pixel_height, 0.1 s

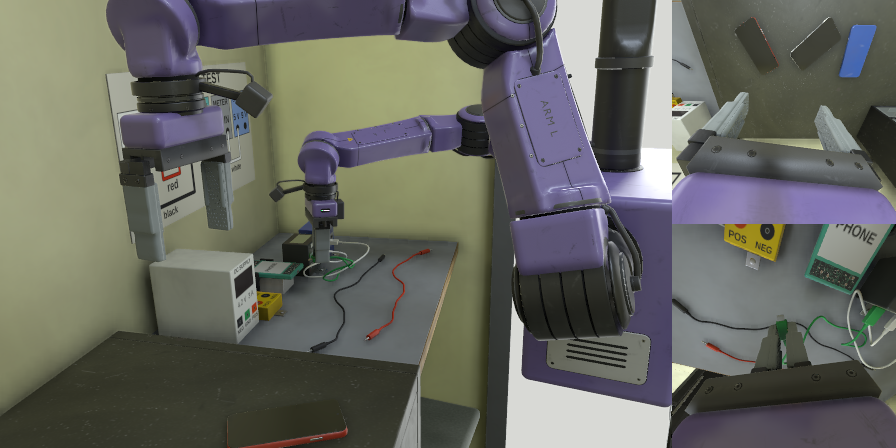R -49 409 1139, -4 100 -1, -22 1 98, 13. L -159 173 569, 0 100 0, -46 0 -89, 94. Base. Camera 512, -1 29 96, 100 5 0

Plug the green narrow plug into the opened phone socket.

R324245101501535500487 L186231339
